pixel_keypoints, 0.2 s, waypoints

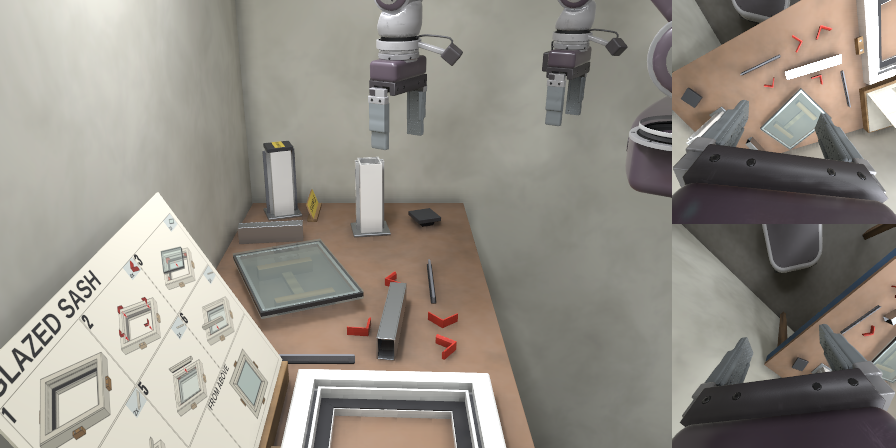R 439 -213 1231, 3 92 38, -62 32 -72, 94. L 102 -148 1050, 3 92 38, -62 32 -72, 94. Base. Camera 579, -3 -92 -38

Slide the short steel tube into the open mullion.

R733223494 L561234493
